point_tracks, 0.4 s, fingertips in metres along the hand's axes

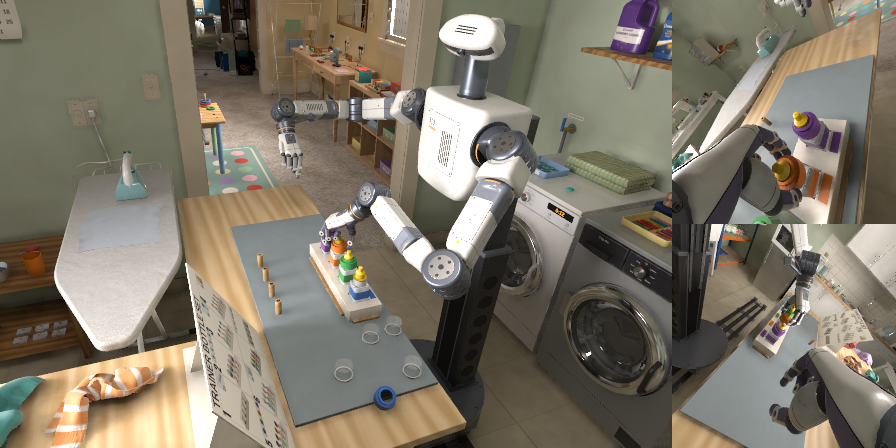R -145 -186 1584, -4 87 50, 35 48 -81, 16, tips 15 25 124, 15 69 126, 6 43 74, -10 40 66, -22 39 59. L 8 60 1372, -4 86 51, 93 21 -30, 45, tips 15 -14 125, 24 -74 125, 7 -75 126, -10 -40 66, -21 -40 60. Base. Camera 866, 4 -86 -50
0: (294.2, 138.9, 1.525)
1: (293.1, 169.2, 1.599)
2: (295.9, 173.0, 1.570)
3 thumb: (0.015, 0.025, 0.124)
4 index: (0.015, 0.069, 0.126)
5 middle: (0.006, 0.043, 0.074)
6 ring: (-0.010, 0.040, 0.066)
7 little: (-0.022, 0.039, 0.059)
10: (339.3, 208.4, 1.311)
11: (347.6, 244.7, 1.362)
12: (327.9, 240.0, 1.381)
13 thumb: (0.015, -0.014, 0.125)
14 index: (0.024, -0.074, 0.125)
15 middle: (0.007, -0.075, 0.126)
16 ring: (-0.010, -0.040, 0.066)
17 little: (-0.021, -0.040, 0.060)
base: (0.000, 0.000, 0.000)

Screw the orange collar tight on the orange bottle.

0: (294.2, 139.0, 1.525)
1: (293.1, 169.3, 1.598)
2: (295.9, 173.0, 1.570)
4 index: (0.015, 0.068, 0.126)
7 little: (-0.021, 0.039, 0.058)
10: (339.3, 208.4, 1.313)
11: (342.3, 246.0, 1.357)
12: (333.5, 239.1, 1.390)
13 thumb: (0.017, -0.034, 0.121)
14 index: (0.022, -0.066, 0.124)
15 middle: (0.006, -0.066, 0.123)
16 ring: (-0.010, -0.040, 0.062)
17 little: (-0.020, -0.040, 0.055)
